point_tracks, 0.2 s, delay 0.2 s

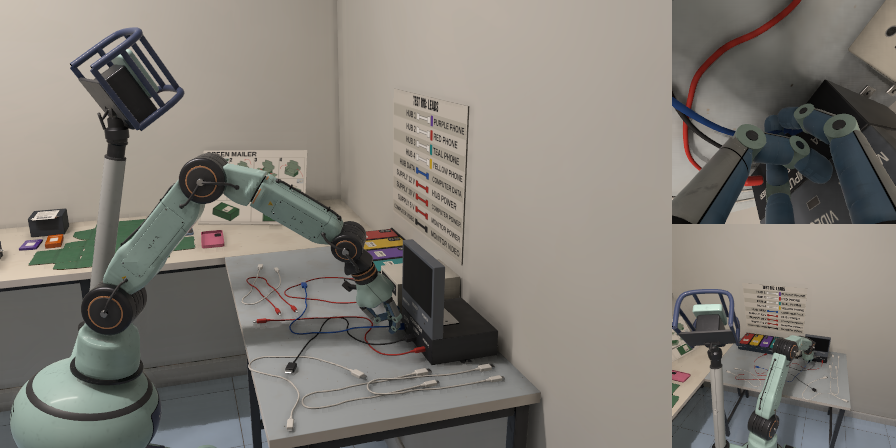R 135 248 1482, 42 83 37, 87 -48 9, 11, tips 0 28 102, 1 2 143, -9 -4 143. Base. Camera 710, -2 -95 -30
0: (371.0, 286.5, 1.437)
1: (385.3, 329.0, 1.480)
2: (396.4, 322.5, 1.483)
3: (0.000, 0.028, 0.102)
4: (0.001, 0.002, 0.143)
5: (-0.009, -0.004, 0.143)
base: (0.000, 0.000, 0.000)

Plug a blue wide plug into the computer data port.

0: (370.0, 286.7, 1.438)
1: (385.0, 328.7, 1.482)
2: (395.2, 322.7, 1.484)
4: (0.005, -0.001, 0.142)
5: (0.006, 0.004, 0.140)
